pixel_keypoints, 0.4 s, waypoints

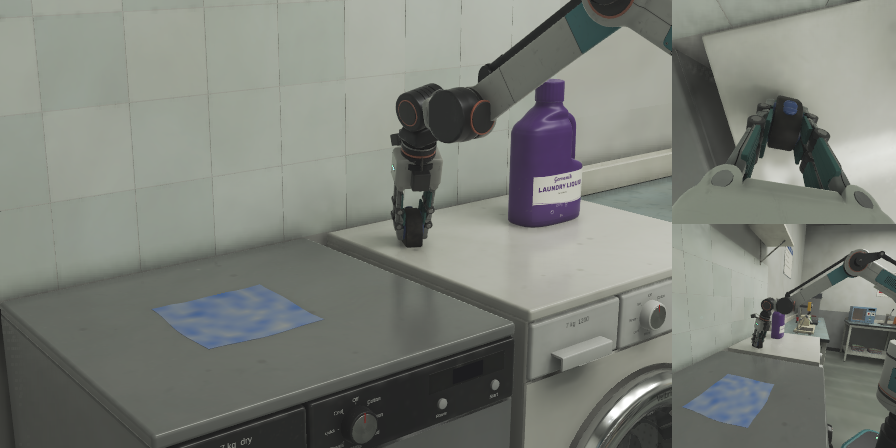R 143 0 1883, -4 81 58, 99 -5 13, 32. Camera 552, -1 -96 -27

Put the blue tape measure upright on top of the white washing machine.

R579420500554500499593497501
